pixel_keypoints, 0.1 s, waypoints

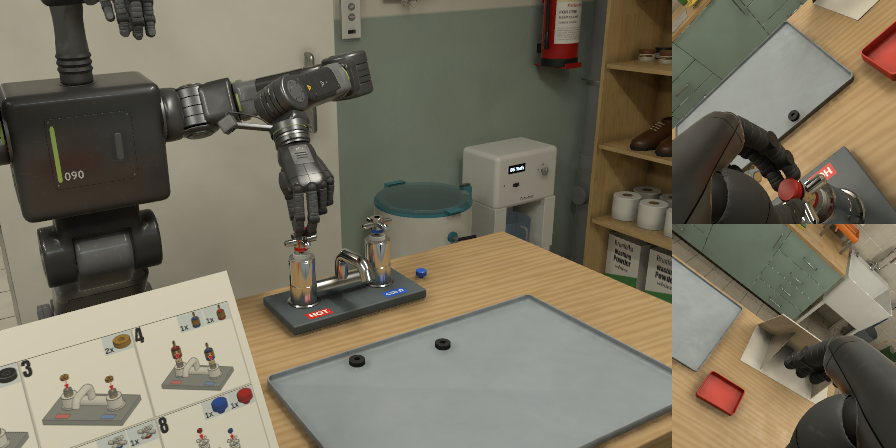R -280 -277 966, 3 94 34, 47 28 -84, 96, tips 15 -12 123, 21 106 124, 4 106 125, -13 107 122, -28 104 102. L -59 7 1149, 3 94 34, -40 -30 87, 13, tips 15 -33 124, 24 -61 125, 6 -60 125, -10 -40 63, -21 -39 57. Camera 1402, -4 -94 -34

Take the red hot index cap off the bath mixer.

R289104500292202500309207500 L459396498461498494465504504t503477491i498510496m499511495r500500498l500500500
